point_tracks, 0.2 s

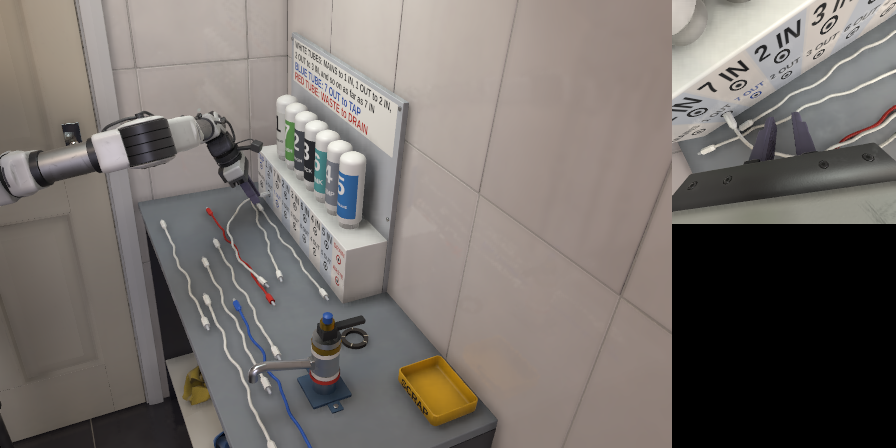R -217 -74 1557, 43 74 52, 11 53 -84, 23. Base. Camera 856, 5 -85 -52
0: (230.6, 159.6, 1.495)
1: (254.0, 191.4, 1.575)
2: (253.8, 199.3, 1.539)
base: (0.000, 0.000, 0.000)

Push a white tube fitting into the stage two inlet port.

0: (231.4, 167.1, 1.451)
1: (256.4, 202.2, 1.520)
2: (252.5, 210.3, 1.484)
